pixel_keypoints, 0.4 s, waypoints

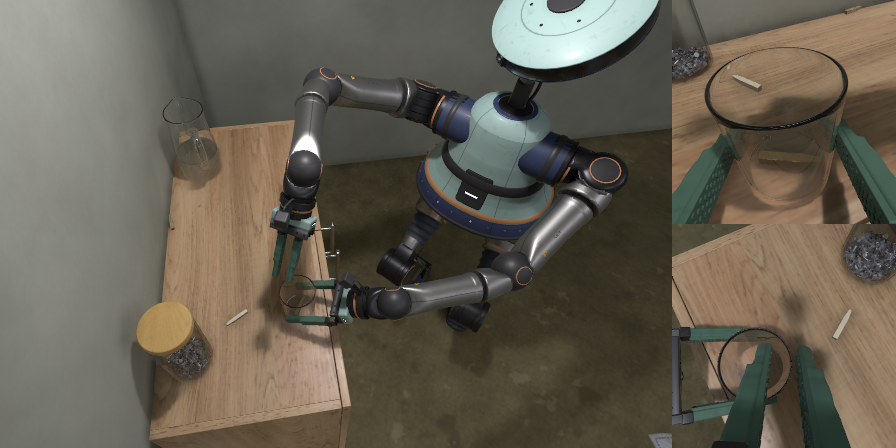R -109 101 876, -22 90 39, -92 -32 23, 20. L -90 177 964, -91 6 40, 20 -79 59, 74. Camera 917, 1 -59 -80

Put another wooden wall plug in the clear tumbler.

R440498572430581537414570538 L508615500465590498454641502
